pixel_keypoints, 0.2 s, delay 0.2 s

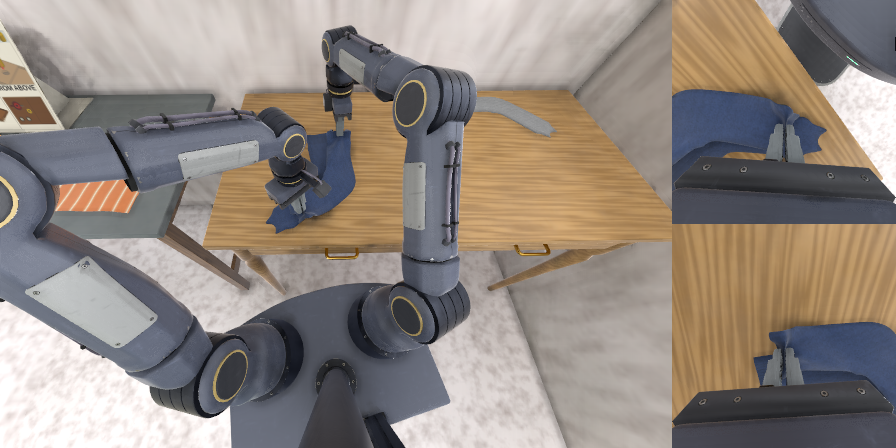R 11 -293 711, 0 48 88, 16 86 -48, 5. L -92 -43 579, 0 48 88, -69 64 -34, 3. Base. Camera 1345, 0 -48 -88

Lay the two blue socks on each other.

R483311534485359533486370527 L441433546449479540453474535 B500500500
